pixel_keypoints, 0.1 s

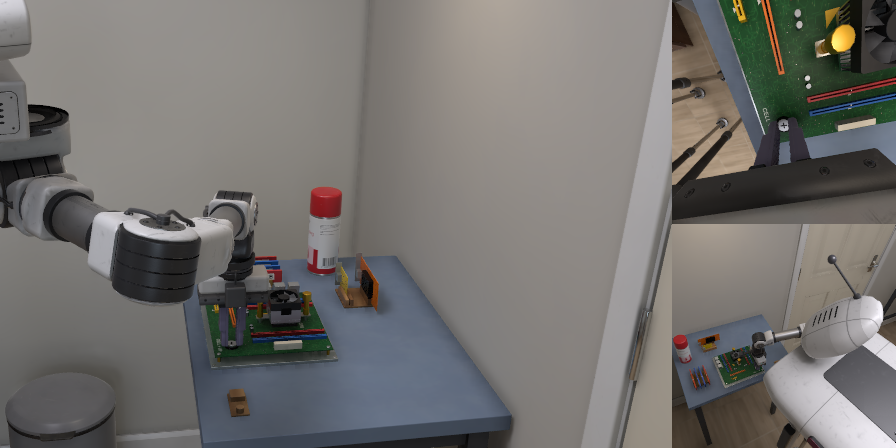R -174 189 1387, -6 93 37, 97 -3 23, 13. Base. Camera 725, 6 -93 -36

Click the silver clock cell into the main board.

R397576502
